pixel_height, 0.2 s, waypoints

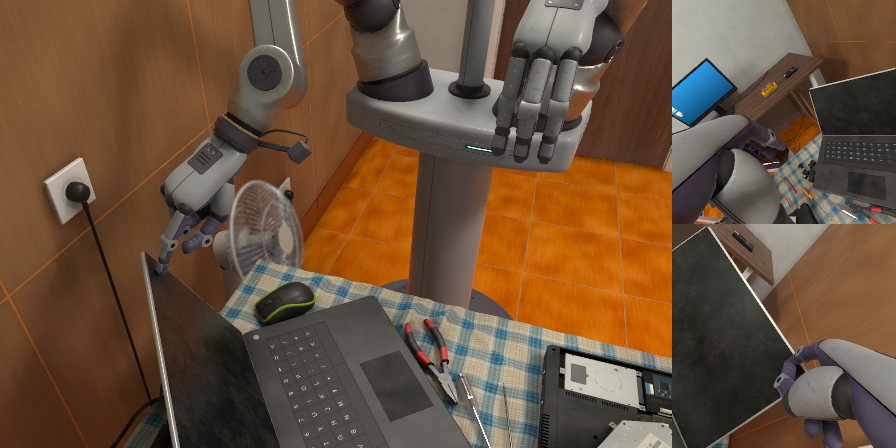R -198 486 602, -17 98 5, -71 -9 -70, 0, tips 36 86 104, 29 123 133, 6 28 83, -11 24 77. L 201 276 549, 0 100 0, 44 0 90, 106, tips 17 12 136, 28 -115 137, 6 -116 138, -18 -116 134. Camera 703, -1 60 80, 100 2 0

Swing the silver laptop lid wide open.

R209244211498502498500t500500500i500503499m500499500r500500500 L522119427
